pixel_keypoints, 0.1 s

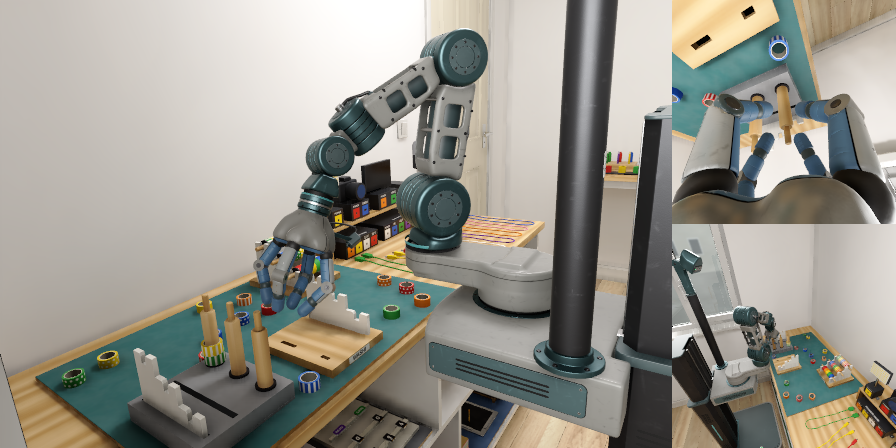R -86 133 800, -29 96 -4, -25 -12 -96, 48, tips 0 -33 157, 33 0 157, 0 34 157, -33 0 157. Base. Camera 1294, -7 -96 -26

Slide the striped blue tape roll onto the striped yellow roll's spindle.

R480539514461635502455638506t500501500i500500500m500500500r500500500 B500500500
